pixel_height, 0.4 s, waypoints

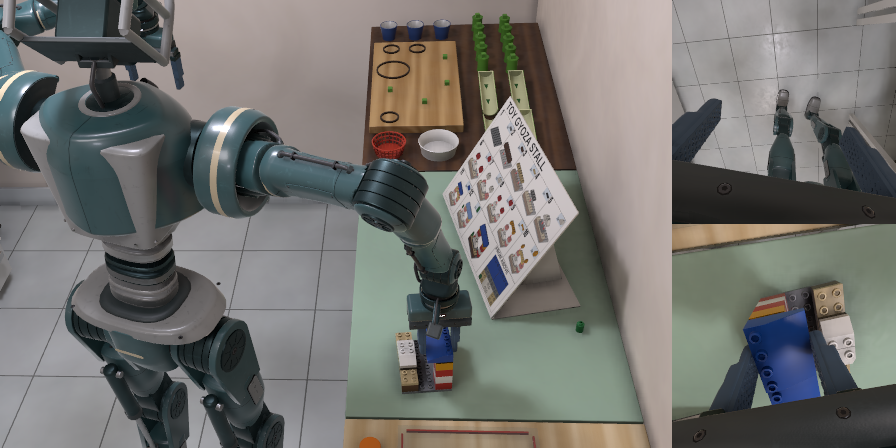R 120 1158 982, 1 100 0, -100 1 -3, 47. L -459 904 1571, 0 100 0, 93 0 -38, 110. Base. Camera 1257, -4 65 76, 100 6 0

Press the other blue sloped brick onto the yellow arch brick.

R437347089500500502490 L155078353 B500500500
